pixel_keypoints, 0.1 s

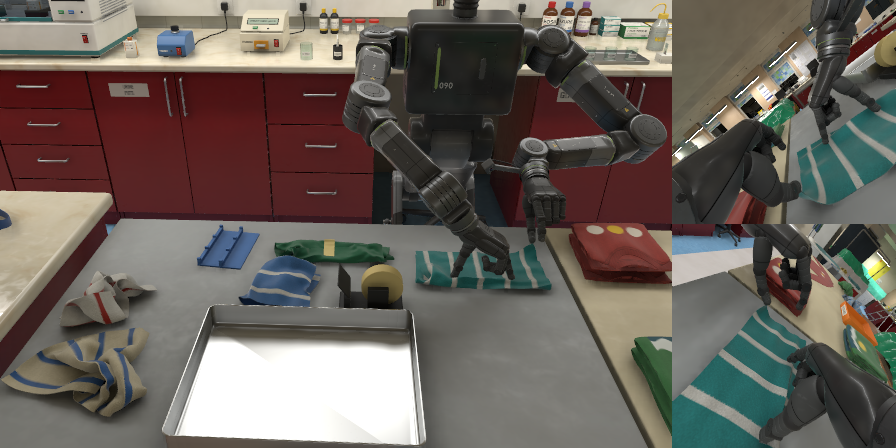R 310 106 1199, 0 86 51, 100 2 -5, 72, tips 15 -12 123, 15 106 124, 7 44 74, -10 41 66, -22 39 59. L 437 27 1237, -2 100 -7, 5 8 100, 33, tips 15 -13 124, 15 -80 126, 6 -44 74, -10 -41 66, -22 -39 59. Base. Camera 1520, 0 -86 -51

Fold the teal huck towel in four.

R653503502624575502665576502t500500500i500500500m500500500r500500500l500500500 L698435500695518497701516503t500500500i500500500m500500499r500500499l500500500 B500500500
